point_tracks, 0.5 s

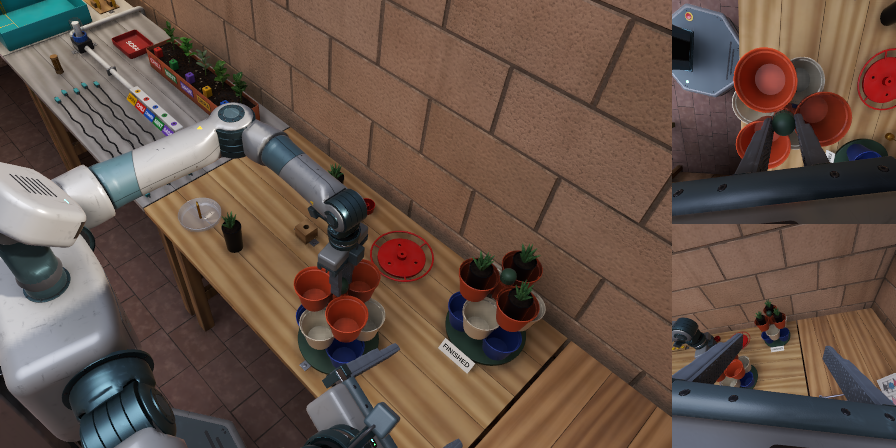R 106 225 706, 56 -8 82, 53 80 -29, 128. L 13 141 1295, -2 65 76, 57 -62 54, 34. Base. Camera 1340, 2 -65 -76
0: (369.9, 435.8, 0.607)
1: (385.3, 348.9, 0.728)
2: (451.7, 451.6, 0.685)
10: (342.0, 252.0, 1.203)
11: (346.9, 275.4, 1.309)
12: (333.9, 291.1, 1.280)
base: (0.000, 0.000, 0.000)

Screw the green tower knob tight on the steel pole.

0: (369.9, 435.8, 0.608)
1: (385.3, 348.9, 0.728)
2: (451.8, 451.6, 0.685)
10: (341.8, 251.9, 1.203)
11: (343.1, 271.7, 1.316)
12: (337.4, 294.9, 1.273)
